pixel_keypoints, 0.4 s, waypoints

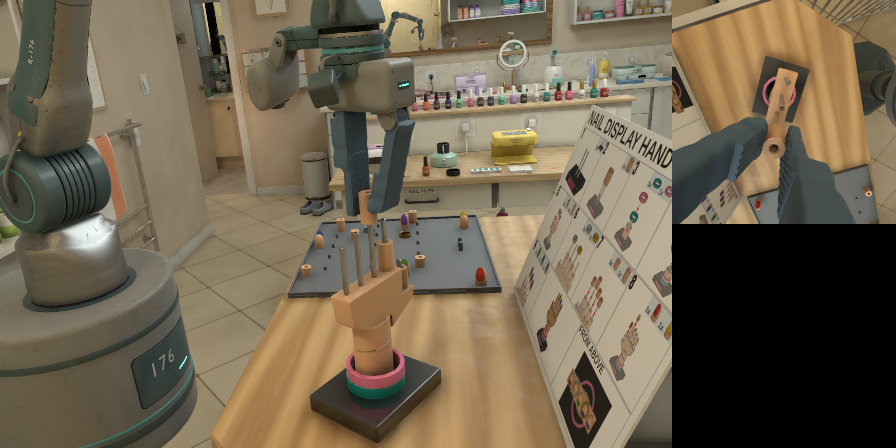R 29 -23 589, 8 94 34, -75 -17 64, 17. Camera 1291, -10 -94 -33

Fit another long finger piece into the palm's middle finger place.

R522364527536526535522521516
